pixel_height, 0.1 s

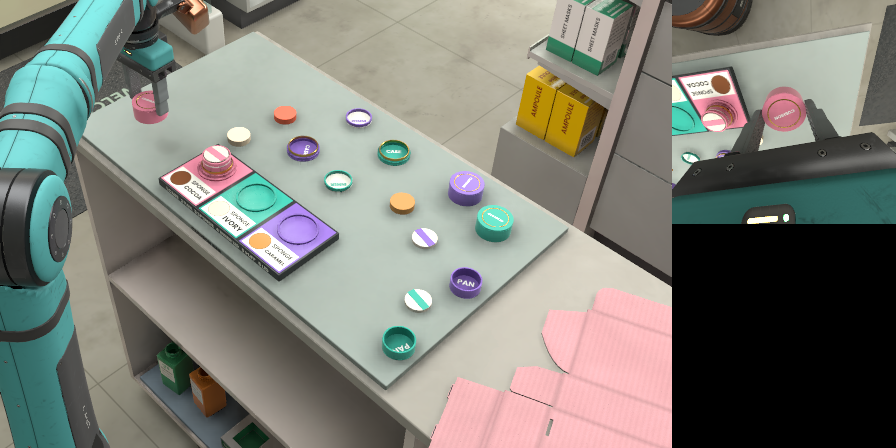R -297 901 1165, 0 100 0, -77 0 64, 57. Base. Camera 1014, 2 72 70, 100 -2 0

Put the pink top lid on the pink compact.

R180113113500500499495 B500500500
